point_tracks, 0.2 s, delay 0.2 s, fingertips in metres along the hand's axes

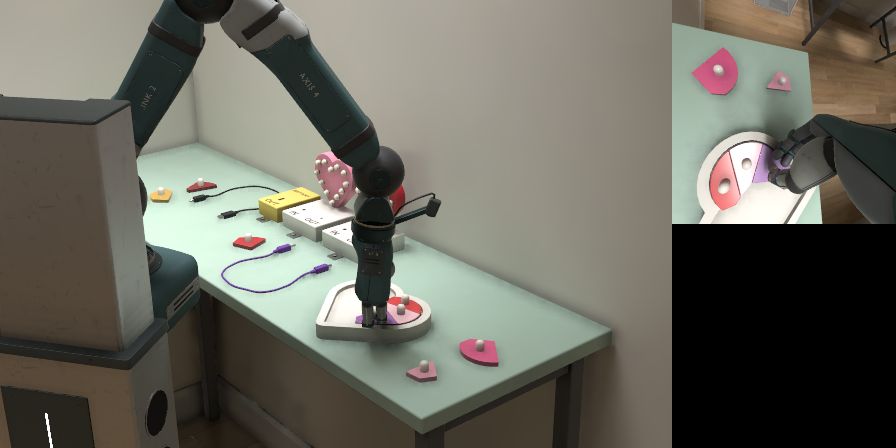R 65 130 1600, 4 52 85, -17 84 -51, 13, tips 15 33 125, 24 61 126, 6 61 125. Base. Camera 775, -3 -93 -38
0: (376.2, 269.1, 1.498)
1: (378.0, 297.0, 1.609)
2: (374.8, 315.8, 1.592)
3 thumb: (0.015, 0.033, 0.125)
4 index: (0.024, 0.061, 0.126)
5 middle: (0.006, 0.061, 0.125)
base: (0.000, 0.000, 0.000)

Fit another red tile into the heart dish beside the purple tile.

0: (374.8, 266.8, 1.501)
1: (376.7, 294.9, 1.612)
2: (373.5, 313.5, 1.595)
3 thumb: (0.015, 0.032, 0.124)
4 index: (0.024, 0.060, 0.126)
